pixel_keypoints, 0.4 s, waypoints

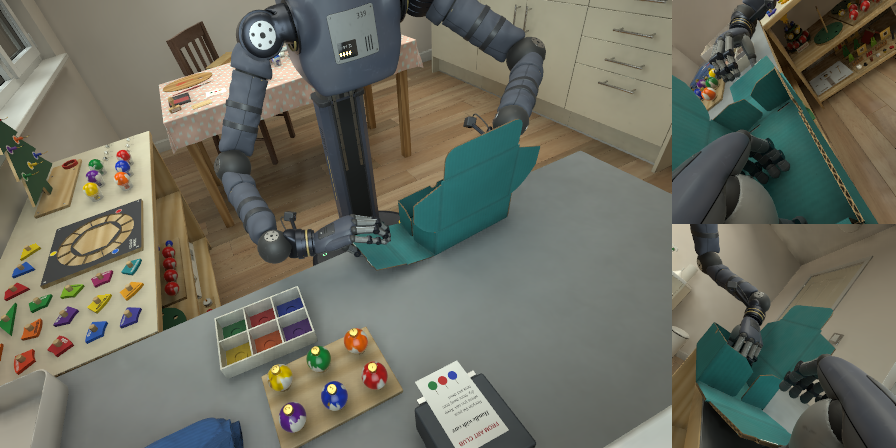R 86 41 850, 84 37 40, 54 -67 -51, 63, tips 15 8 125, 21 85 126, 4 86 125, -12 86 121, -28 88 109. L 322 -41 937, 18 75 64, 86 -44 27, 51, tips 15 -14 124, 21 -79 125, 4 -79 125, -13 -80 121, -28 -82 109. Base. Camera 1410, -17 -74 -65

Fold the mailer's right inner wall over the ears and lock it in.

R497479483527531489550500496t501501500i500500500m500499500r500500500l500499499 L630419512635472510619486514t501496500i500501500m500501500r500500500 B500500500
